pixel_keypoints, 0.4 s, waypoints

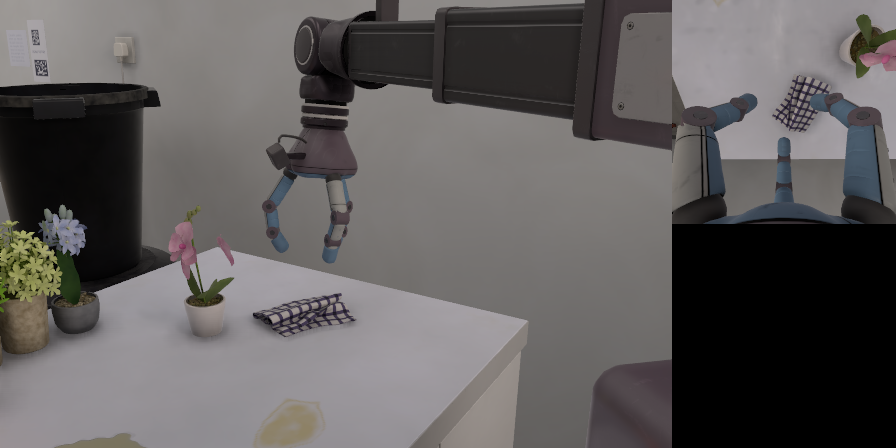R -27 26 855, -8 98 16, -44 -18 88, 68, tips 0 -42 147, 36 21 147, -37 21 146. Camera 1367, 0 -96 -28

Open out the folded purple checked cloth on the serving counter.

R485423510493572509465549509t500501500i500500500m500500500
